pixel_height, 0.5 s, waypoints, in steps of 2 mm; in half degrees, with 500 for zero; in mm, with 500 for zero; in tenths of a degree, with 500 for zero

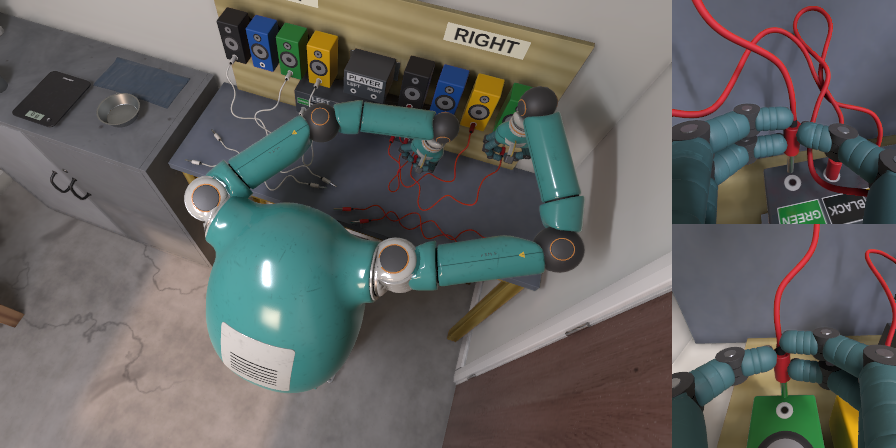R 434 872 654, 6 98 18, -94 0 33, 4, tips 0 -14 130, 12 5 132, -12 10 131. L 243 1007 728, -11 96 25, -89 -20 42, 4, tips 0 17 131, 12 -2 132, -12 -5 134. Base. Camera 1978, 1 89 46, 100 -1 0

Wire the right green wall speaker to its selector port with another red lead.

R500155552500500500496t500512493i500490494m500490494 L414161484500499500496t500486492i500510494m500513492 B500500500
